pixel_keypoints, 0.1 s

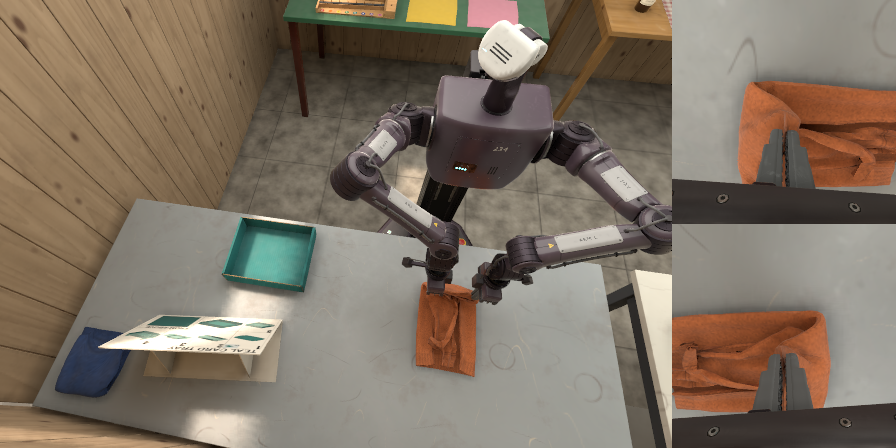R 304 203 1159, 11 55 83, 17 -83 53, 4. L 434 221 1145, -9 52 85, -16 83 -53, 3. Base. Camera 1231, -3 -47 -88

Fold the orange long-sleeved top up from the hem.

R598585487594615489595599492 L655599487638624489638609492 B500500500
